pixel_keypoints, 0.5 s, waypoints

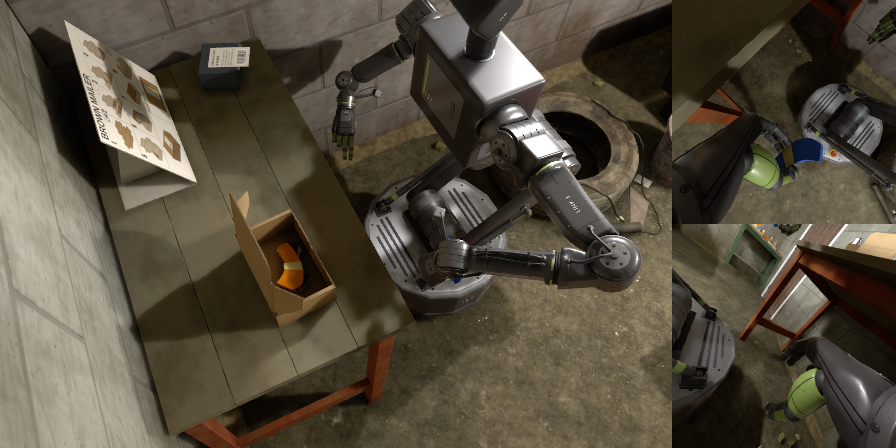R 42 -252 1859, -1 78 63, -7 63 -77, 70, tips 15 4 124, 24 89 125, 6 89 126, -10 40 66, -21 39 59. L 273 91 1356, 58 3 81, 78 -29 -55, 27, tips 15 -25 125, 24 -67 125, 6 -65 125, -10 -43 56, -22 -41 51. Base. Camera 1995, -2 -49 -87

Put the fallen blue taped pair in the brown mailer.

R512341500512379498511397502t500500500m500500500r500500500l500500499 L578524483609519482598520478t501489497i499506499m500506498r500500500l501501501 B500500500
